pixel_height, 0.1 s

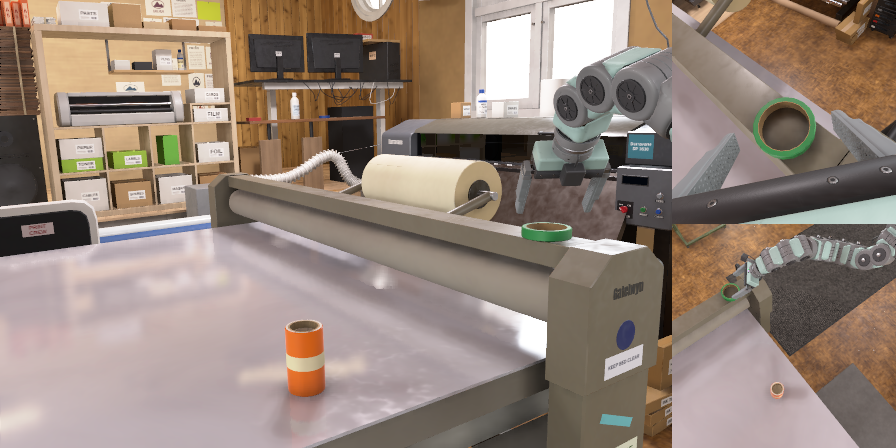R 398 179 1042, 6 75 65, 100 0 -10, 110. Base. Camera 458, -1 19 98, 100 3 0

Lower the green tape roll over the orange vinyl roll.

R552204278500500500500 B500500500
